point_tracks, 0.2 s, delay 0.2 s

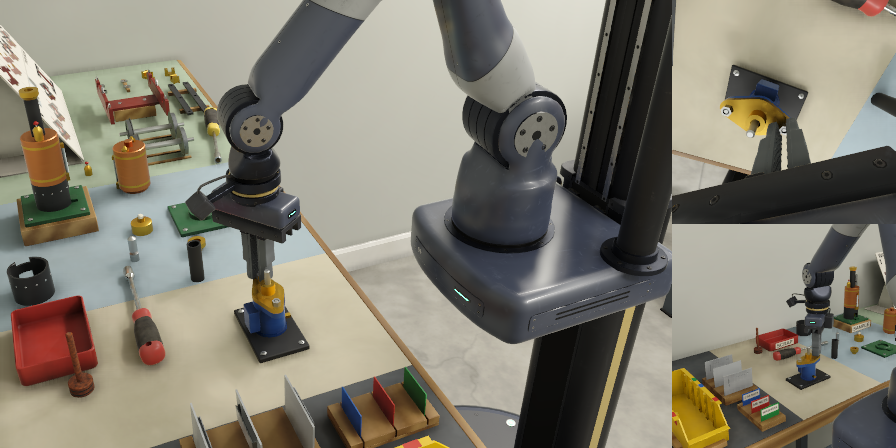R -105 64 997, 0 85 52, -87 -26 42, 9. Base. Camera 1519, 0 -85 -52
0: (253.7, 192.8, 0.934)
1: (267.6, 272.3, 0.991)
2: (250.1, 266.3, 1.003)
base: (0.000, 0.000, 0.000)

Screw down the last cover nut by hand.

0: (254.1, 193.5, 0.934)
1: (260.3, 274.0, 0.989)
2: (258.9, 265.6, 1.005)
